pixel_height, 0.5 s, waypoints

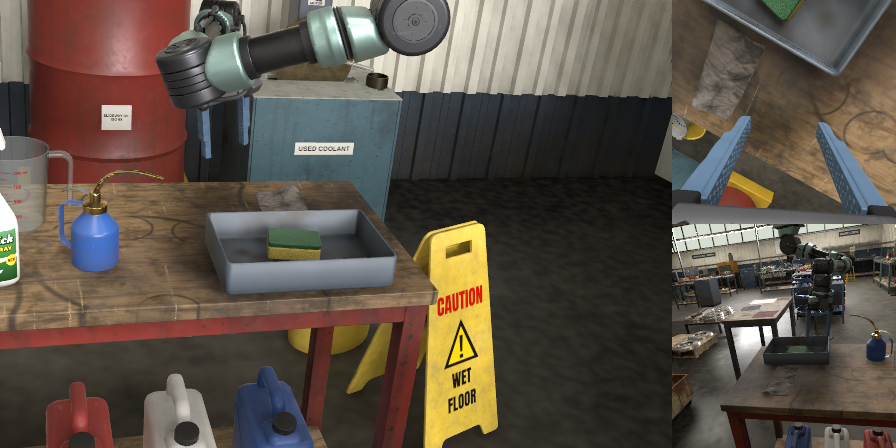R -138 560 1509, 8 98 19, -76 18 -63, 70. Camera 731, 5 42 91, 99 -12 0

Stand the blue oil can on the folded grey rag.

R137138212483450501500
